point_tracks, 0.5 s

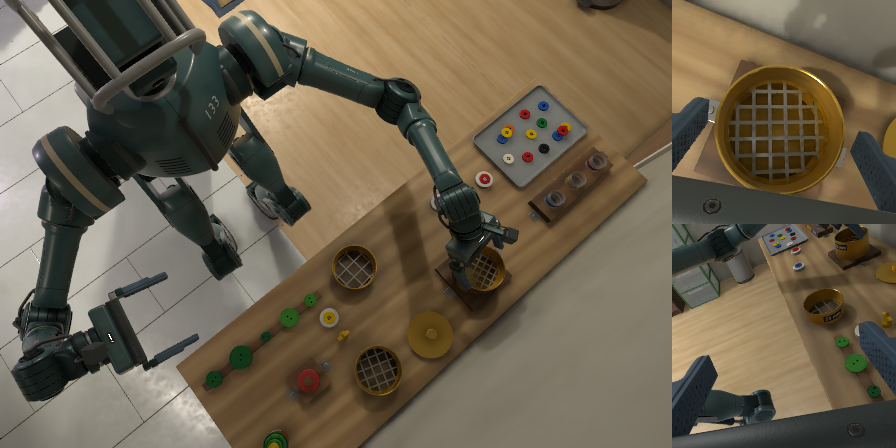R -277 146 764, 79 -38 49, 50 85 -15, 110. L 320 87 970, 43 61 67, -67 71 -22, 110. Base. Camera 1047, 0 -28 -96
0: (102.1, 343.2, 0.706)
1: (157.9, 274.9, 0.774)
2: (191.7, 341.1, 0.755)
10: (468.7, 229.9, 0.890)
11: (463.1, 284.6, 0.956)
12: (498.5, 241.2, 0.984)
base: (0.000, 0.000, 0.000)

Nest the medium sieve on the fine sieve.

0: (102.1, 343.2, 0.706)
1: (157.8, 274.9, 0.774)
2: (191.6, 341.2, 0.755)
10: (446.1, 242.9, 0.858)
11: (435.4, 299.7, 0.920)
12: (479.9, 261.3, 0.946)
